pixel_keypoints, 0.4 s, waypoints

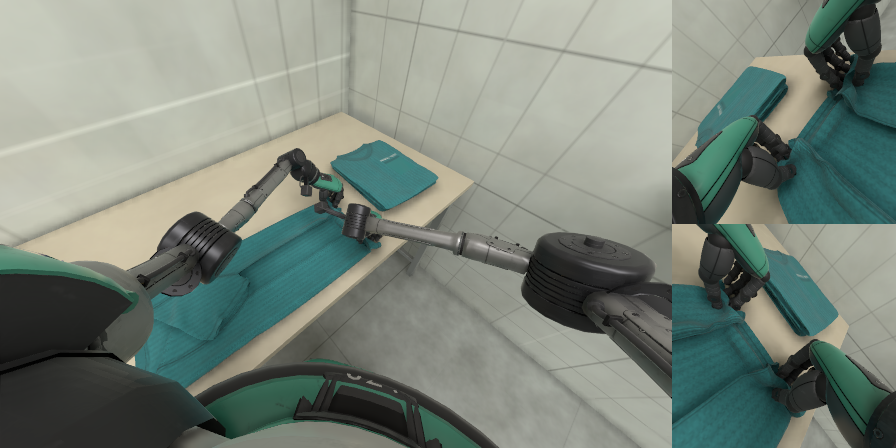R 82 38 685, 2 62 78, 48 -69 54, 7, tips 15 32 125, 21 56 126, 4 53 126, -13 48 122, -28 50 109. L -12 -62 767, 2 62 78, -96 22 -15, 6, tips 15 -32 125, 22 -53 126, 4 -53 126, -13 -48 122, -28 -49 109. Base. Head 14 49. Camera 1378, -1 -63 -78

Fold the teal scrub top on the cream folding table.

R529480505524522507526516500t502526490i499486494m500493496r500500500l500500500 L493433506493475506497473504t504465485i498520492m500510495r500500500l500500500 B500500500
